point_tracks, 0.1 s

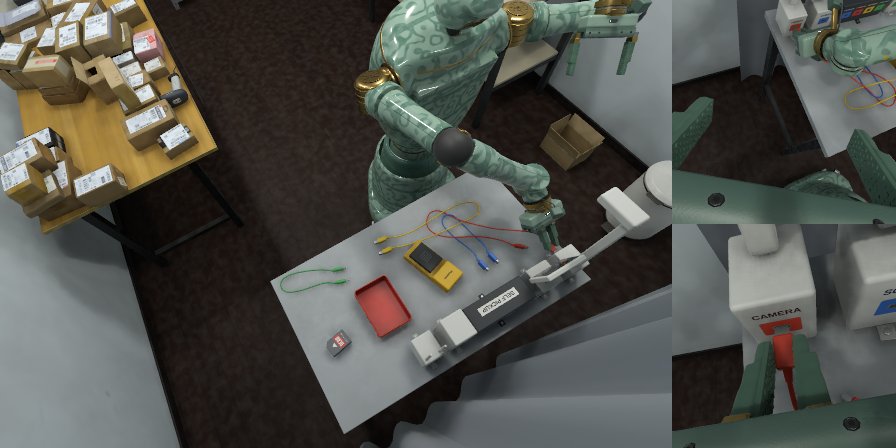R 622 58 1072, 44 85 29, -86 49 -14, 16. L 654 -387 933, 2 92 40, -100 -2 9, 110. Base. Camera 1104, -11 -43 -90
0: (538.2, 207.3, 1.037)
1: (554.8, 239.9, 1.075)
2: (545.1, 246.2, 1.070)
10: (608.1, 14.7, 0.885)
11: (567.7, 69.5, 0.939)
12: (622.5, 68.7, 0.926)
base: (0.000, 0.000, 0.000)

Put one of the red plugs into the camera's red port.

0: (540.3, 209.8, 1.034)
1: (555.1, 243.9, 1.069)
2: (549.7, 247.4, 1.066)
